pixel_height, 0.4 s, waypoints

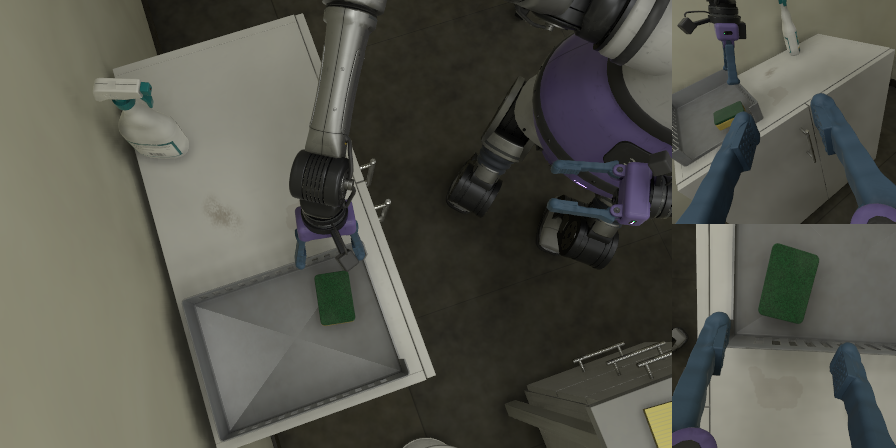R -8 899 150, 5 94 -34, -99 0 -15, 84. L 350 808 241, -96 21 18, 18 0 98, 45. Camera 1046, 0 98 22, 100 0 0

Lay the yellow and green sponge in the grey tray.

R329253148 L560185238500500500542
